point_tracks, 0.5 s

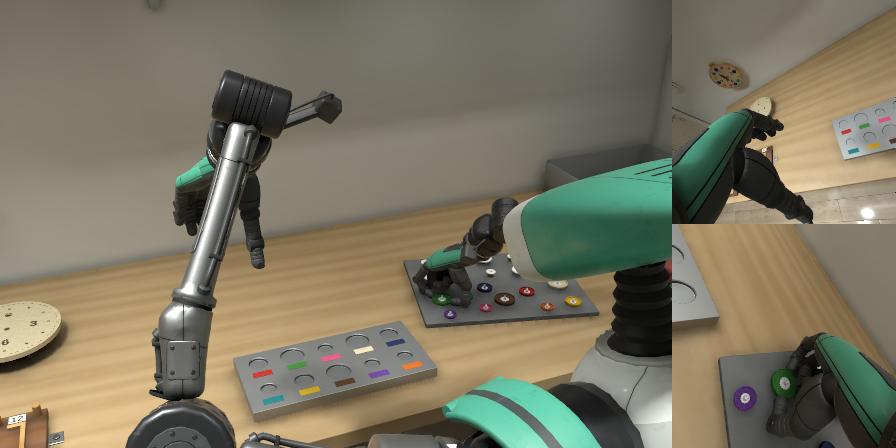R 200 149 1354, 2 90 44, -81 -24 53, 20, tips 16 22 106, 17 70 107, 6 44 70, -10 40 62, -21 39 56. L -123 19 866, 3 90 44, 57 35 -75, 96, tips 15 12 123, 21 -106 124, 4 -106 125, -13 -107 122, -28 -104 102. Base. Camera 1578, -3 -90 -44
0: (444.1, 245.9, 1.301)
1: (450.6, 305.4, 1.343)
2: (431.8, 299.1, 1.364)
3: (0.016, 0.022, 0.106)
4: (0.017, 0.070, 0.107)
5: (0.006, 0.044, 0.070)
6: (-0.010, 0.040, 0.062)
7: (-0.021, 0.039, 0.056)
10: (223.3, 144.8, 0.813)
11: (256.4, 257.3, 0.822)
12: (211.7, 222.3, 0.909)
13: (0.015, 0.012, 0.123)
14: (0.021, -0.106, 0.124)
15: (0.004, -0.106, 0.125)
16: (-0.013, -0.107, 0.122)
17: (-0.028, -0.104, 0.102)
base: (0.000, 0.000, 0.000)

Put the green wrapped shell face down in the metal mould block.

0: (444.1, 241.9, 1.298)
1: (450.1, 301.5, 1.341)
2: (432.5, 295.7, 1.360)
3: (0.016, 0.024, 0.105)
4: (0.017, 0.068, 0.107)
5: (0.006, 0.044, 0.067)
6: (-0.010, 0.041, 0.060)
7: (-0.021, 0.040, 0.054)
10: (223.2, 144.9, 0.813)
11: (256.4, 257.3, 0.823)
12: (211.7, 222.4, 0.909)
